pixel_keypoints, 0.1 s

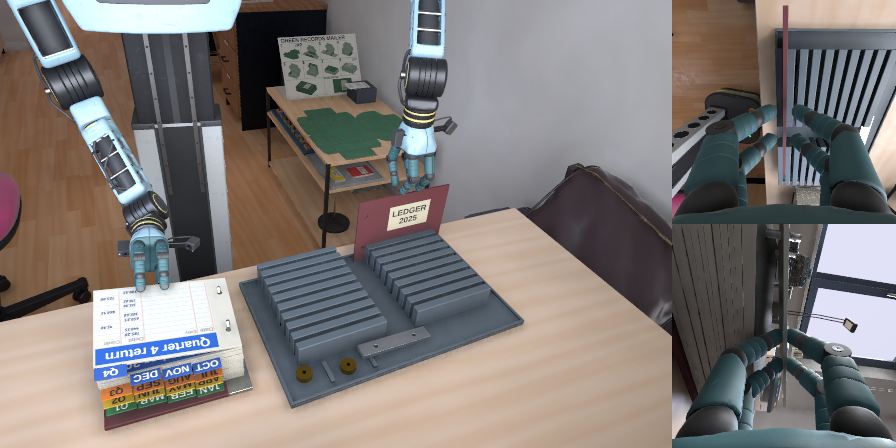R -307 106 819, 33 59 -74, 21 -81 -55, 0, tips 18 -6 131, 19 7 131, -19 7 131, -19 -6 130. L 146 -84 999, -6 80 59, 42 56 -72, 15, tips 19 16 131, 19 -15 131, -19 -16 131, -19 16 131. Base. Camera 1438, 6 -81 -59

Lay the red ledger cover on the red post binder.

R313527500317599500317586500t500518490i500471480m500470480r500528480 L577358500572444502565433498t500499499i500501499m500501499r500499499 B500500500
